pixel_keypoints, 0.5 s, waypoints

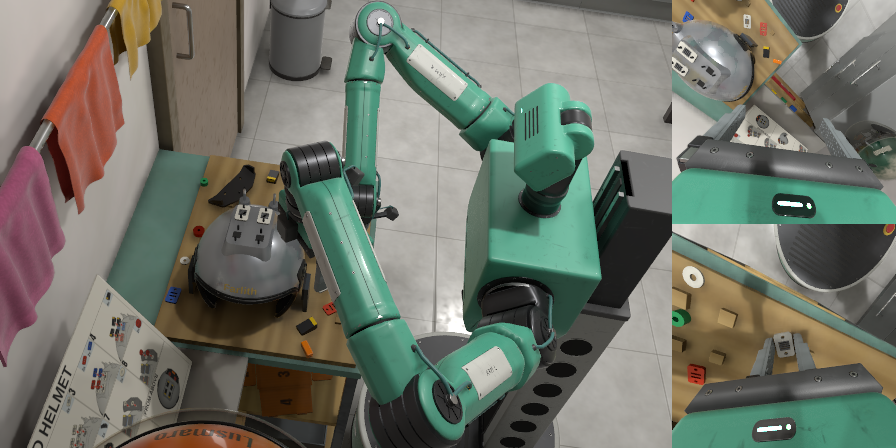R 27 86 1675, -9 65 75, 49 69 -54, 29. L -54 56 1183, -9 65 75, 49 69 -53, 110. Base. Camera 1350, 10 -65 -75

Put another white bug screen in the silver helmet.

R517499494507539493516558496 L471477500 B500500500
